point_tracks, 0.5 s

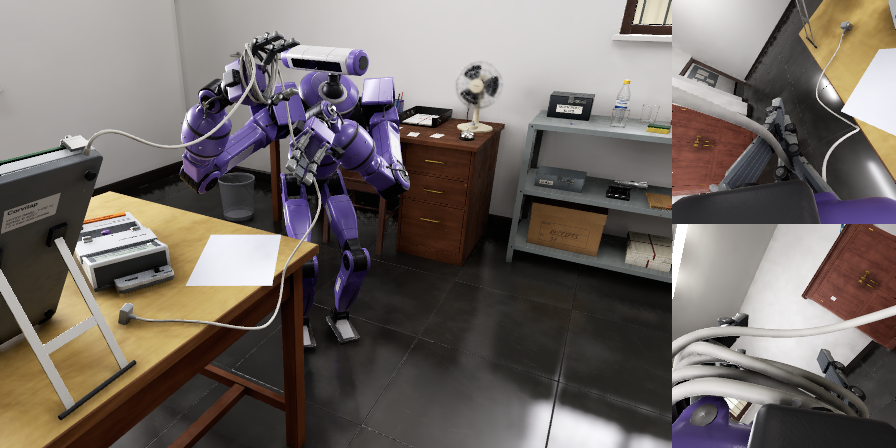R -104 -351 1074, 80 -12 -59, 12 99 -4, 105. L -89 -126 1181, -20 70 -68, -65 43 63, 0. Camera 1376, 1 -92 -40
0: (250.3, 80.4, 1.145)
1: (284.7, 36.6, 1.077)
2: (291.2, 92.2, 1.071)
10: (309.9, 142.2, 1.263)
11: (296.0, 173.3, 1.187)
12: (301.0, 169.2, 1.175)

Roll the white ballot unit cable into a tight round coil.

0: (251.4, 77.5, 1.145)
1: (286.0, 32.7, 1.078)
2: (294.2, 89.6, 1.075)
10: (311.2, 144.4, 1.260)
11: (295.9, 176.1, 1.187)
12: (300.8, 172.2, 1.174)
